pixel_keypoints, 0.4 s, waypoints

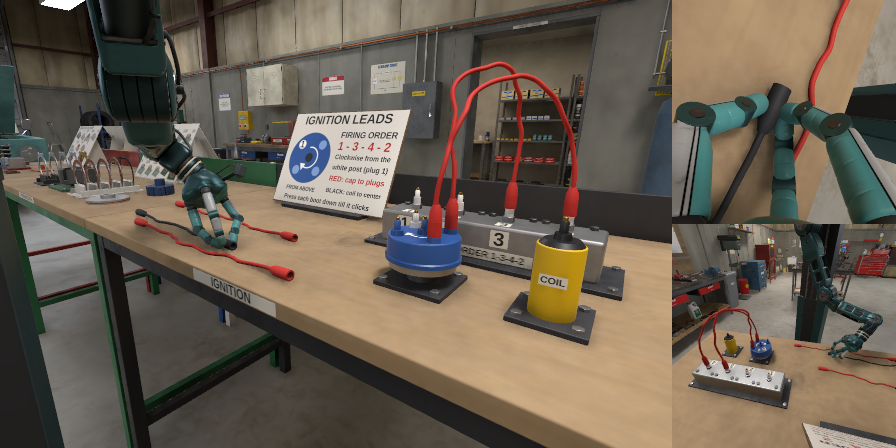R -233 33 729, 38 88 -27, -65 6 -75, 6, tips 0 -25 152, 4 2 152, -5 3 153. Base. Camera 234, 0 -97 -25

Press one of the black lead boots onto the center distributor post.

R368425480398500502381505486t500521490i473485477m528484476 B500500500
